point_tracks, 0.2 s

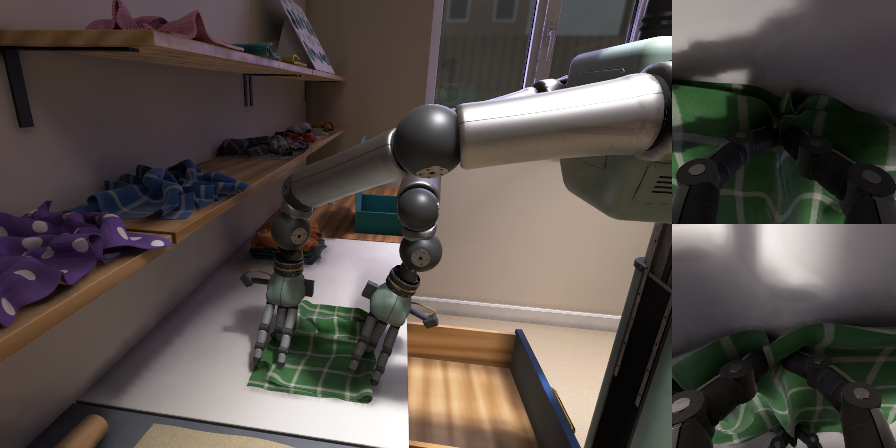R 62 246 805, -40 84 36, -17 32 -93, 7, tips 0 -19 146, 23 103 129, 0 6 147, -23 103 129. L -108 231 834, -9 94 32, 18 -30 94, 0, tips 0 7 144, 23 -99 132, 0 -10 146, -23 -98 133. Base. Camera 1268, 2 -95 -32
0: (391.8, 297.8, 0.762)
1: (366.1, 339.6, 0.817)
2: (364.8, 347.6, 0.792)
3: (0.000, -0.019, 0.146)
4: (0.023, 0.103, 0.129)
5: (0.000, 0.006, 0.147)
6: (-0.023, 0.103, 0.129)
10: (286.8, 281.7, 0.796)
11: (285.3, 330.1, 0.843)
12: (282.4, 335.4, 0.824)
13: (0.000, 0.007, 0.144)
14: (0.023, -0.099, 0.132)
15: (0.000, -0.010, 0.146)
16: (-0.023, -0.098, 0.133)
base: (0.000, 0.000, 0.000)

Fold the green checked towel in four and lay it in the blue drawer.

0: (391.5, 300.7, 0.764)
1: (366.0, 343.7, 0.816)
2: (365.0, 349.6, 0.797)
3: (0.000, -0.012, 0.145)
5: (0.000, -0.001, 0.145)
6: (-0.023, 0.102, 0.129)
10: (287.0, 283.4, 0.797)
11: (285.7, 331.6, 0.844)
12: (282.9, 336.9, 0.826)
13: (0.000, -0.021, 0.124)
14: (0.023, -0.093, 0.137)
15: (0.000, 0.035, 0.111)
16: (-0.023, -0.092, 0.138)
